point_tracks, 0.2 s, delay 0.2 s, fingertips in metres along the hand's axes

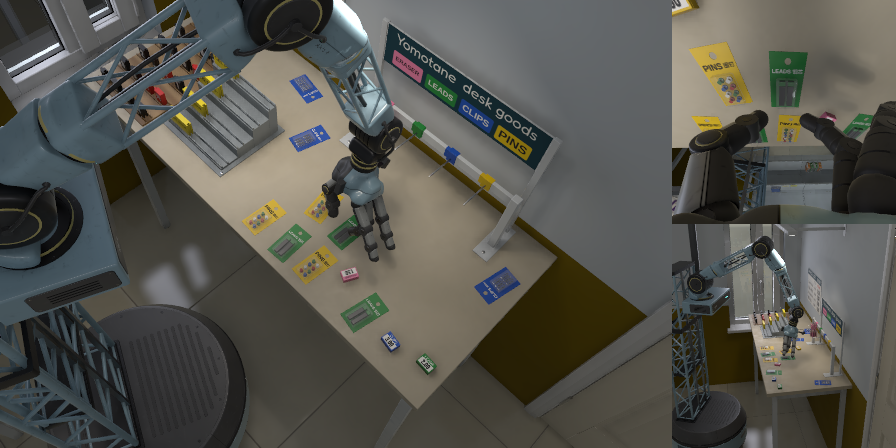R 19 -11 1367, -22 66 72, 67 64 -38, 43, tips 0 -34 176, 30 122 159, 0 32 178, -30 125 156. Base. Camera 2087, 4 -50 -86
0: (355.5, 181.8, 1.281)
1: (333.9, 209.8, 1.379)
2: (352.0, 226.8, 1.355)
3 thumb: (0.000, -0.034, 0.176)
4 index: (0.030, 0.122, 0.159)
5 middle: (0.000, 0.032, 0.178)
6 ring: (-0.030, 0.125, 0.156)
base: (0.000, 0.000, 0.000)

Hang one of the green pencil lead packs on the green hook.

0: (356.6, 183.6, 1.288)
1: (334.5, 211.8, 1.385)
2: (352.8, 228.7, 1.361)
4 index: (0.030, 0.125, 0.157)
